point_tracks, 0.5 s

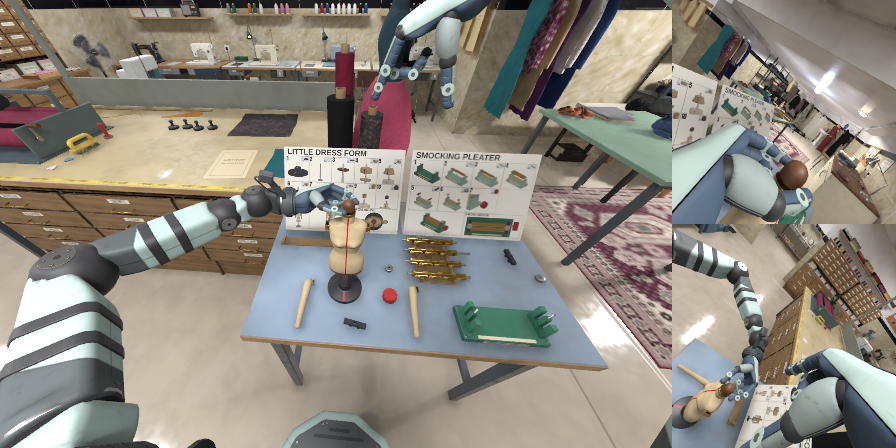R 101 -172 301, -1 72 70, -94 -24 24, 58, tips 13 -8 104, 13 87 104, 5 37 62, -8 34 55. L 25 -36 461, 79 43 -44, -62 55 -56, 18, tips 13 -18 104, 13 -60 105, 5 -37 54, -9 -37 47. Base. Head 5 44. Camera 620, 0 -71 -70
0: (439.6, -42.8, 0.217)
1: (440.3, 98.3, 0.292)
2: (381.2, 92.1, 0.310)
3: (0.013, -0.008, 0.104)
4: (0.013, 0.087, 0.104)
5: (0.005, 0.037, 0.062)
6: (-0.008, 0.034, 0.055)
10: (304.7, 184.9, 0.514)
11: (341.5, 210.4, 0.450)
12: (352.4, 201.1, 0.472)
13: (0.013, -0.018, 0.104)
14: (0.013, -0.060, 0.105)
15: (0.005, -0.037, 0.054)
16: (-0.009, -0.037, 0.047)
base: (0.000, 0.000, 0.000)
head: (0.080, 0.773)

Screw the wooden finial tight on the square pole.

0: (439.6, -42.7, 0.217)
1: (440.2, 98.4, 0.292)
2: (381.2, 92.2, 0.310)
3: (0.013, -0.009, 0.104)
4: (0.013, 0.087, 0.105)
5: (0.005, 0.036, 0.063)
6: (-0.008, 0.033, 0.054)
10: (304.6, 184.8, 0.514)
11: (339.9, 211.6, 0.448)
12: (353.6, 199.8, 0.475)
13: (0.012, -0.012, 0.104)
14: (0.013, -0.067, 0.105)
15: (0.005, -0.036, 0.062)
16: (-0.009, -0.034, 0.056)
